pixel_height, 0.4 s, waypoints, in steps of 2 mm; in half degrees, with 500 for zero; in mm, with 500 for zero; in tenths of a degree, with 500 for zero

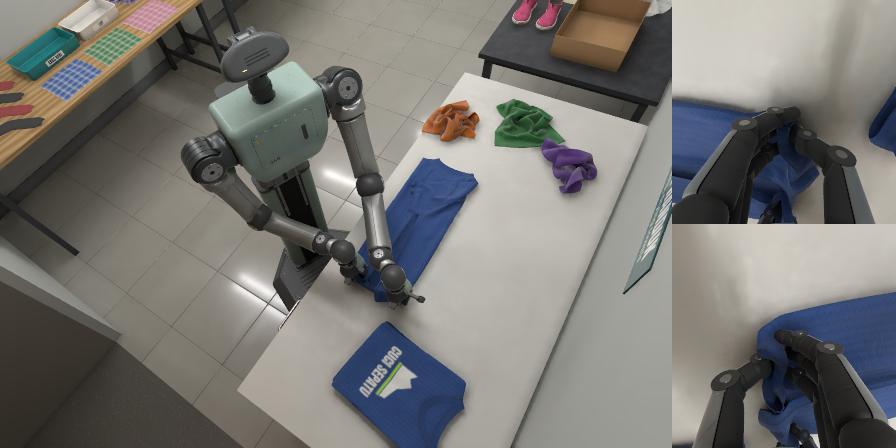R -128 1445 684, 9 99 12, 57 -14 81, 3, tips 0 -14 145, 23 -1 144, 0 7 147, -23 -2 144. L 23 1445 585, 8 99 12, -56 14 -82, 2, tips 0 12 144, 23 8 142, 0 -8 148, -23 0 145. Base. Camera 2266, -12 84 53, 99 14 0

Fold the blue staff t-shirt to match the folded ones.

R355273414500500501497t500524487i500492496m500483492r500493496 L399296414500500501498t500480489i500502499m500517493r500507497 B500500500
